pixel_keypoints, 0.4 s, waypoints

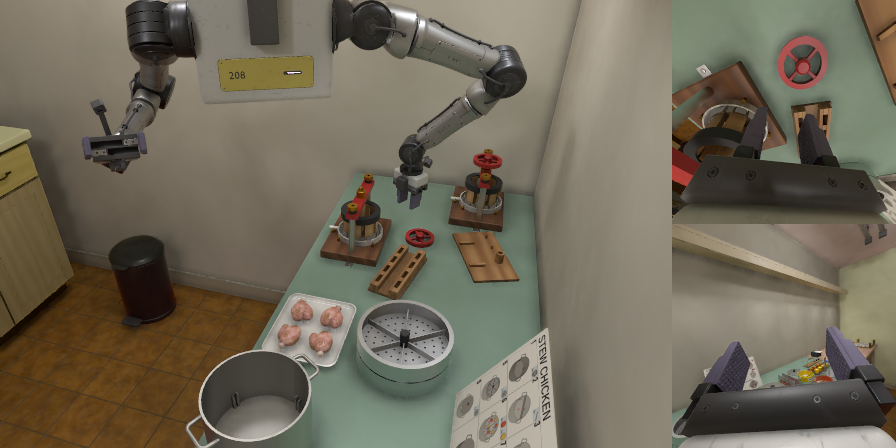R -456 -165 1043, 41 0 -91, -90 16 -40, 94. L 226 -71 1568, 0 84 54, 65 41 -64, 40. Base. Camera 1757, 0 -84 -54

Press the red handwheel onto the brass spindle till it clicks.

R280391500 L587450533591504534575495529 B500500500
